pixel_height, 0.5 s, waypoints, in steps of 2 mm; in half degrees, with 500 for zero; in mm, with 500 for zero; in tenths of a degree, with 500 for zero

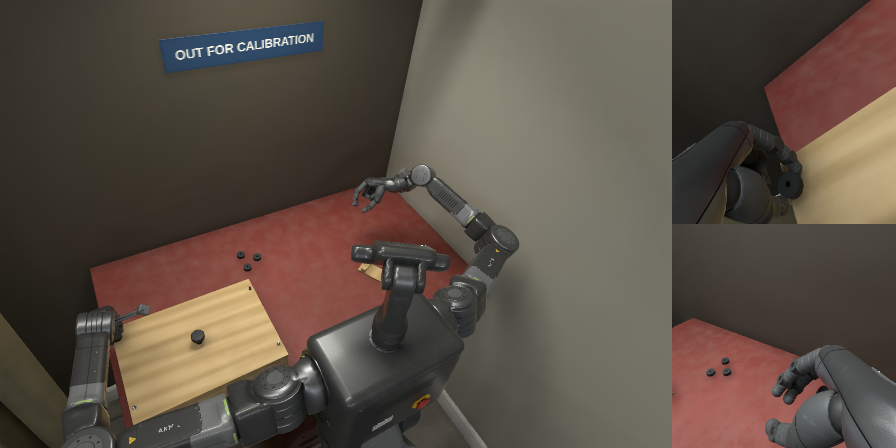R 163 934 1058, -51 76 -40, -70 -9 71, 22, tips 15 28 125, 24 66 125, 6 66 126, -10 41 66, -21 39 60. L -498 1063 620, -1 100 0, 52 0 -85, 3, tips 0 -34 124, 30 -60 126, 6 -44 69, -10 -42 61, -22 -41 56. Base. Camera 2026, 6 69 72, 100 -9 0

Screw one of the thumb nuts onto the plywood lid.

R360205546500500500499t500500499i500500500m500500499r500500499l501500499 L114334481500500500514t516509500i484491499m500500500l500500500 B500500500
